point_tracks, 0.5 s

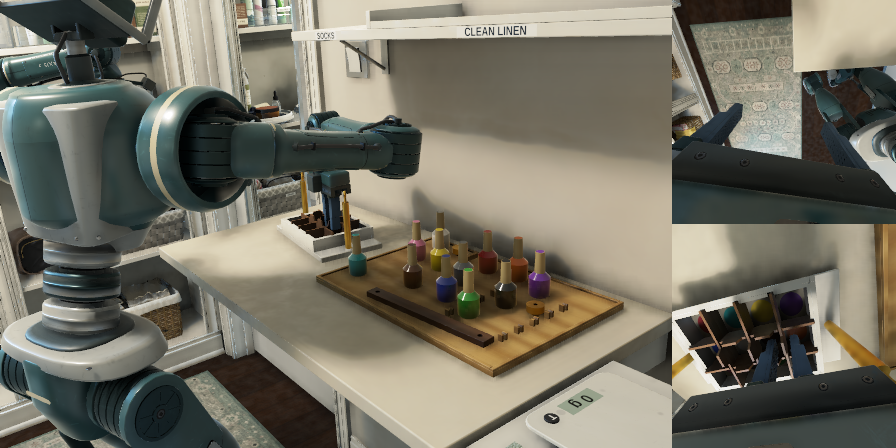R -8 -4 1375, 7 95 32, 43 25 -86, 18. L -474 -163 1391, 7 95 32, 30 28 -91, 110. Base. Camera 483, -8 -95 -32
0: (327.3, 167.4, 1.337)
1: (327.8, 219.0, 1.391)
2: (335.3, 223.5, 1.358)
10: (109.1, 93.7, 1.353)
11: (119.1, 154.3, 1.332)
12: (119.5, 143.9, 1.450)
base: (0.000, 0.000, 0.000)

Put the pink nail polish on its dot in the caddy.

0: (341.8, 144.9, 1.313)
1: (340.1, 197.5, 1.374)
2: (351.5, 203.2, 1.327)
10: (109.0, 93.7, 1.353)
11: (119.1, 154.2, 1.332)
12: (119.5, 143.8, 1.450)
